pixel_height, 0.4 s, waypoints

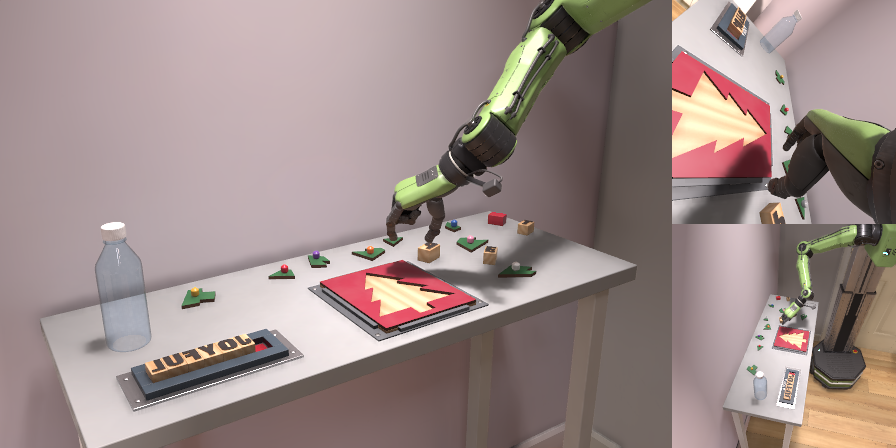R 125 412 1109, -7 93 35, -100 -7 -2, 30, tips 15 15 124, 14 78 126, 6 43 74, -10 40 66. Base. Camera 491, -1 33 94, 100 3 0

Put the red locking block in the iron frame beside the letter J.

R410235078500500500499t500500500i500500500m500500499r500500500 B487500490
